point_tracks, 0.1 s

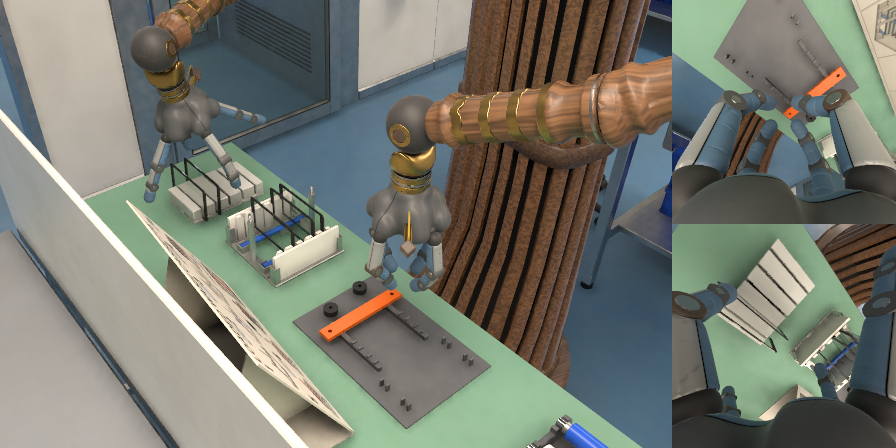R -262 -131 1462, 23 65 73, 63 47 -62, 165, tips 0 -93 179, 140 0 163, 0 92 179, -146 0 157. L 113 81 1163, 1 79 62, -77 40 -50, 37, tips 0 28 179, 28 0 179, 0 -28 178, -28 0 179. Base. Camera 928, 0 -79 -62
0: (187.3, 116.8, 1.375)
1: (187.0, 142.8, 1.519)
2: (233.3, 179.5, 1.405)
3: (0.000, -0.093, 0.179)
4: (0.140, 0.000, 0.163)
5: (0.000, 0.092, 0.179)
6: (-0.146, 0.000, 0.157)
10: (407.0, 214.5, 1.089)
11: (390.2, 279.3, 1.149)
12: (415.1, 264.4, 1.178)
13: (0.000, 0.028, 0.179)
14: (0.028, 0.000, 0.179)
15: (0.000, -0.028, 0.178)
16: (-0.028, 0.000, 0.179)
base: (0.000, 0.000, 0.000)

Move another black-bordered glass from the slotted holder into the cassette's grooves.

0: (178.3, 117.8, 1.403)
1: (178.7, 143.0, 1.548)
2: (223.8, 179.2, 1.434)
4: (0.145, 0.000, 0.159)
6: (-0.145, 0.000, 0.158)
10: (406.8, 214.4, 1.089)
11: (390.0, 279.3, 1.149)
12: (415.0, 264.4, 1.178)
14: (0.028, 0.000, 0.178)
16: (-0.029, 0.000, 0.179)
